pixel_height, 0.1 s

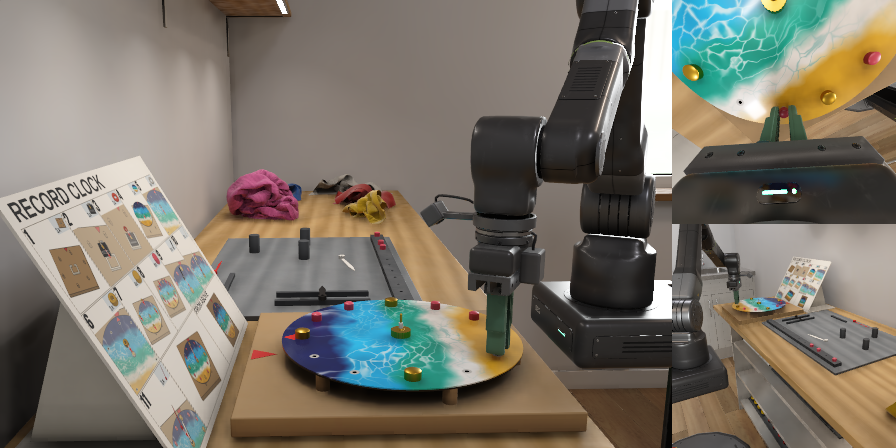R 190 280 708, 0 100 0, 48 0 88, 13. Base. Camera 344, 0 19 98, 100 0 0

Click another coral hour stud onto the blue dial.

R498342061500500500490 B500500500
